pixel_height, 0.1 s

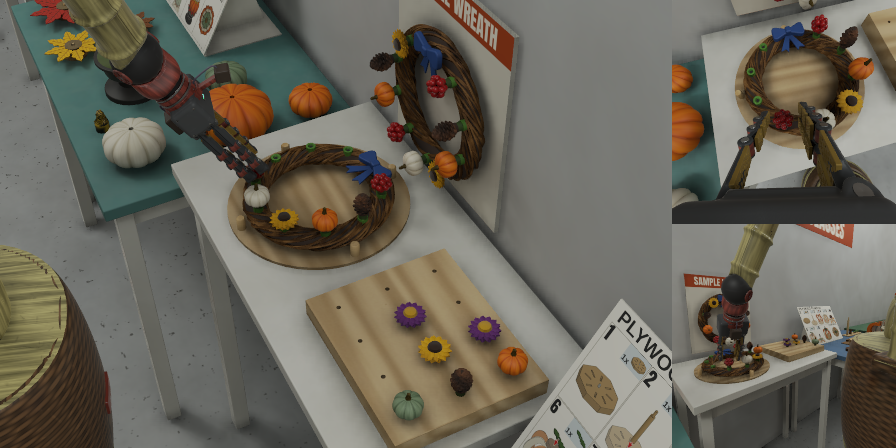R -188 1086 1310, 54 83 11, 21 -1 -98, 47. Base. Camera 1151, -2 69 72, 100 3 0

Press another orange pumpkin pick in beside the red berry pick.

R252145100501501500500 B500500500
